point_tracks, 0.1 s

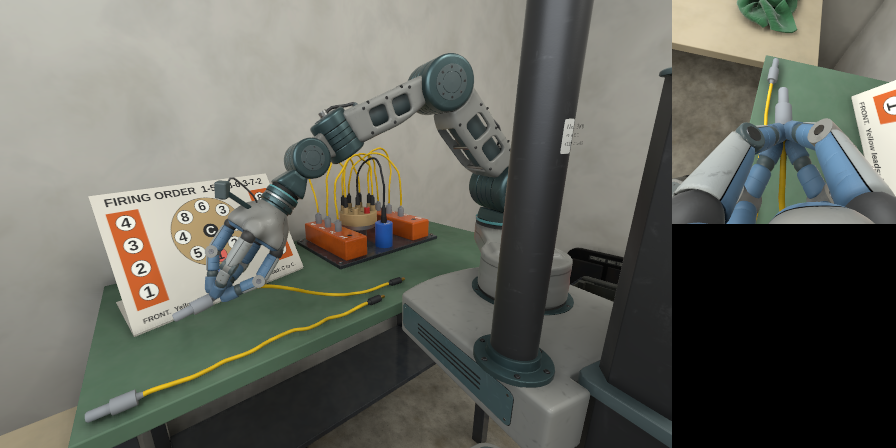R -191 104 499, -53 84 -14, -9 10 99, 2, tips 0 -7 160, 11 0 160, 0 14 158, -14 0 159. Base. Camera 355, -5 -96 -27
0: (261.0, 225.1, 0.515)
1: (218.3, 286.3, 0.488)
2: (222.1, 285.0, 0.510)
3: (0.000, -0.007, 0.160)
4: (0.011, 0.000, 0.160)
5: (0.000, 0.014, 0.158)
6: (-0.014, 0.000, 0.159)
base: (0.000, 0.000, 0.000)

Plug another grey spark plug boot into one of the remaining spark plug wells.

0: (287.7, 198.1, 0.532)
1: (254.0, 259.2, 0.511)
2: (254.6, 257.8, 0.530)
3: (0.000, 0.010, 0.151)
4: (-0.011, 0.000, 0.147)
5: (0.000, -0.006, 0.148)
6: (0.006, 0.000, 0.148)
